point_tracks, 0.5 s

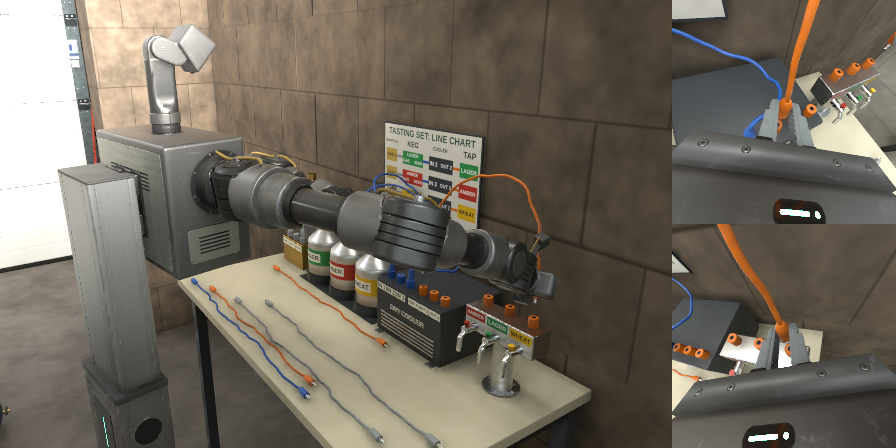R 433 143 1177, 51 29 81, 81 16 -56, 15. L 224 100 1424, 86 51 10, -7 30 -95, 15. Base. Camera 785, -2 -95 -30
0: (522.6, 277.9, 1.079)
1: (526.9, 287.4, 1.187)
2: (543.5, 291.1, 1.167)
10: (381.6, 238.1, 1.411)
11: (421.0, 263.7, 1.407)
12: (419.9, 258.6, 1.440)
base: (0.000, 0.000, 0.000)

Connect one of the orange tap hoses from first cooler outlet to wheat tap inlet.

0: (522.6, 277.6, 1.079)
1: (530.5, 287.9, 1.183)
2: (539.9, 290.0, 1.171)
10: (381.6, 238.1, 1.412)
11: (420.7, 262.7, 1.414)
12: (420.1, 259.8, 1.433)
